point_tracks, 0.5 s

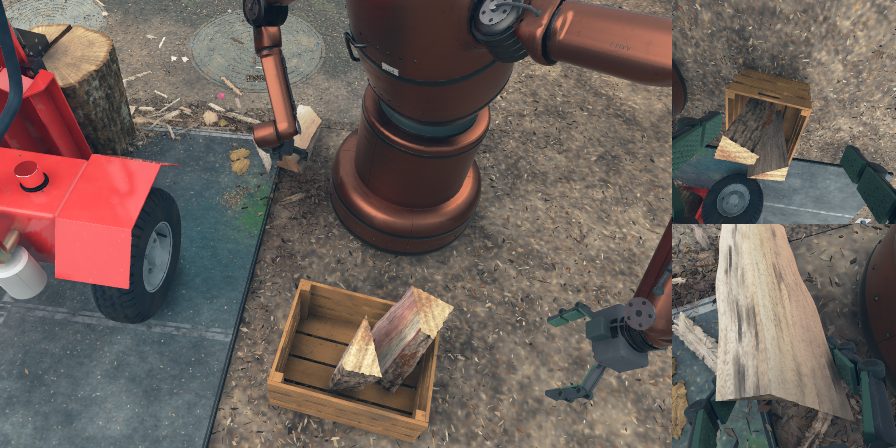R -162 -246 1742, 18 10 98, 97 13 -20, 95. L 417 259 947, -41 44 80, -27 78 -56, 138. Camera 1416, 7 -57 -82
0: (279.7, 145.7, 1.624)
1: (274.3, 152.7, 1.753)
2: (305.0, 155.9, 1.730)
10: (602.3, 341.6, 0.851)
11: (549.0, 396.4, 0.902)
12: (550.5, 320.2, 0.991)

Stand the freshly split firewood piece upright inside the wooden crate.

0: (279.3, 141.0, 1.599)
1: (275.1, 150.4, 1.726)
2: (303.7, 153.2, 1.705)
10: (602.3, 341.8, 0.851)
11: (549.0, 396.6, 0.902)
12: (550.5, 320.3, 0.991)
